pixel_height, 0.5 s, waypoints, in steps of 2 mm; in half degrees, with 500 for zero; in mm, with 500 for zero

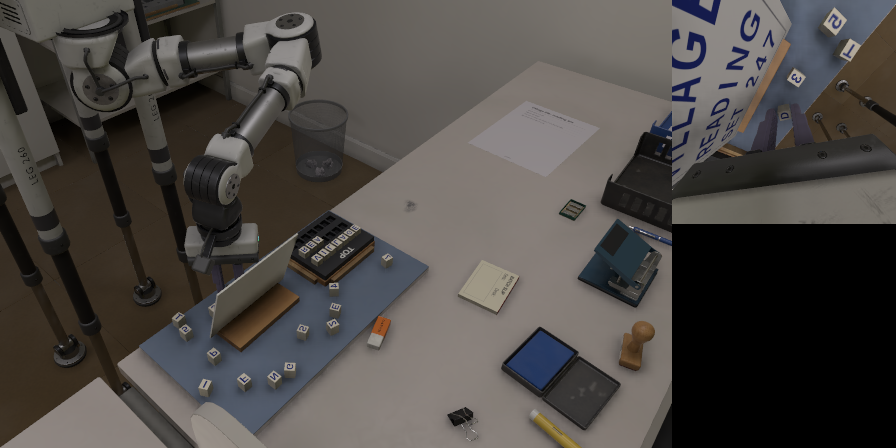R -177 704 651, 0 100 0, -100 0 -9, 21. Camera 1494, 0 65 76, 100 -1 0

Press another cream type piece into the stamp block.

R229286393500500500479
